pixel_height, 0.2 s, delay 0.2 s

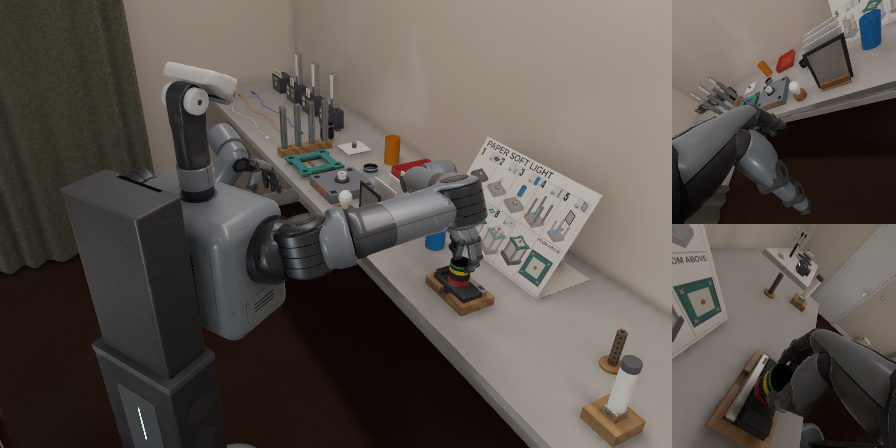R 313 799 1172, 0 100 0, 43 0 -90, 42, tips 19 19 123, 26 76 125, 6 78 124, -14 43 56. L -205 732 1389, 0 100 0, -55 0 -84, 96, tips 17 13 122, 29 -106 123, 6 -107 125, -18 -107 121. Base. Camera 902, 0 51 86, 100 0 0

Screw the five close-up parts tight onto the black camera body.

R462259103500515500485t503520495i500491499m500489498r500500500 L262195170 B500500500
